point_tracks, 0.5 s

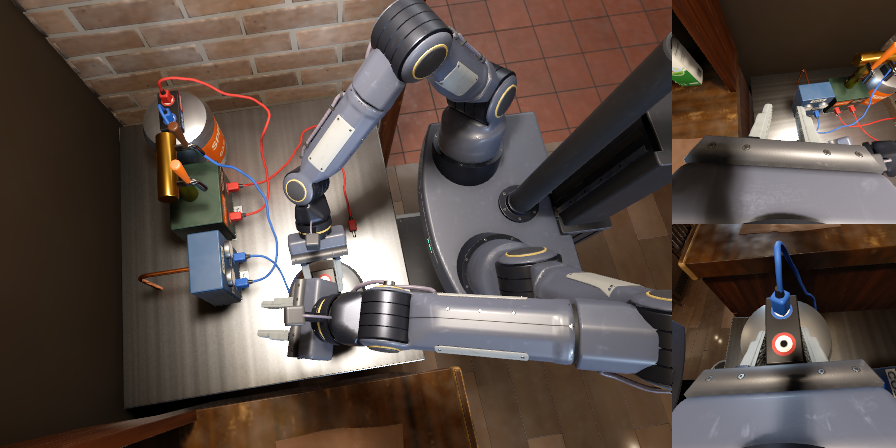R -21 128 933, 15 91 39, -98 18 -5, 48. L -106 150 723, -76 13 63, 8 -95 30, 34. Base. Camera 1142, -1 -30 -95
0: (314.7, 232.7, 0.886)
1: (340.9, 282.6, 0.934)
2: (308.1, 288.9, 0.931)
10: (324.8, 318.1, 0.647)
11: (270.1, 301.2, 0.731)
12: (265.7, 335.7, 0.715)
base: (0.000, 0.000, 0.000)

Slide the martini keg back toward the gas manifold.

0: (287.4, 215.5, 0.891)
1: (310.9, 267.3, 0.939)
2: (282.9, 271.7, 0.936)
10: (324.8, 317.9, 0.647)
11: (270.1, 301.2, 0.731)
12: (265.8, 335.6, 0.715)
